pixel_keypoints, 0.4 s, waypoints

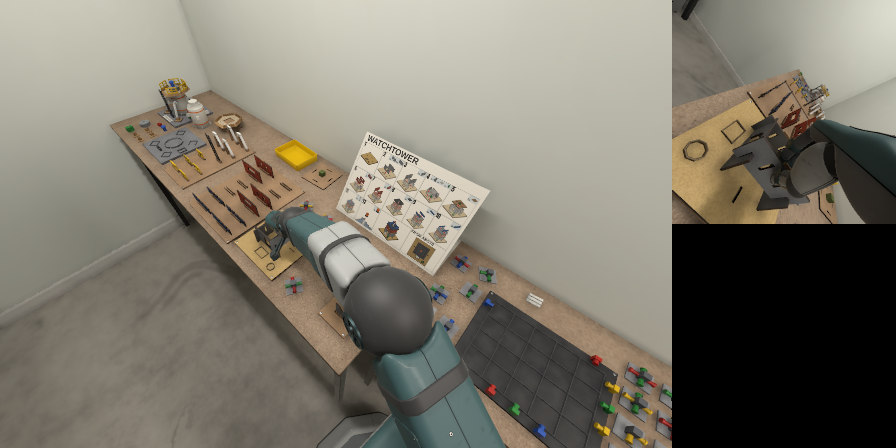R -162 30 828, 11 43 90, -72 -59 37, 0, tips 15 40 123, 23 52 125, 6 52 125. Base. Head 52 50. Camera 732, 0 -64 -77

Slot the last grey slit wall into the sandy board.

R435488505451517503445510507t507540475i493474485m498480488 B500500500 E499500
